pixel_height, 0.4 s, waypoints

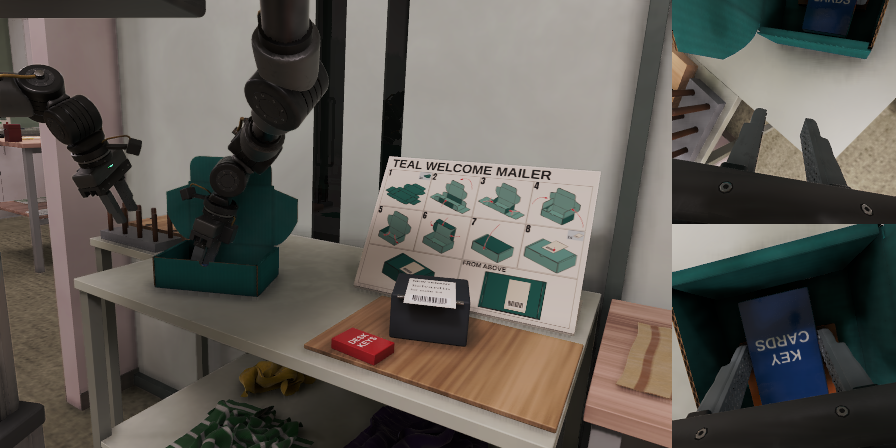R -275 319 984, -33 94 9, 18 -3 98, 63. L -434 208 998, 25 90 37, -17 42 -89, 34. Base. Camera 350, 1 22 98, 100 -3 0

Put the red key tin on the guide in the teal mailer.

R200257050500500500514 L125210143 B500500500
